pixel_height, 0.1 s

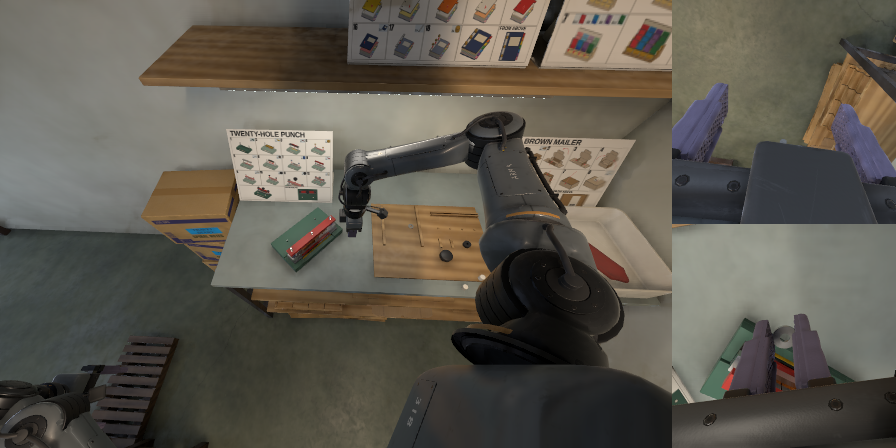R 57 688 404, 0 100 0, 0 0 -100, 20. L -537 661 -63, 0 100 0, 0 0 100, 94. Base. Camera 812, 0 85 53, 100 0 0

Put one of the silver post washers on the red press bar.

R334232135500500500481 L106396151500500500500 B500500500
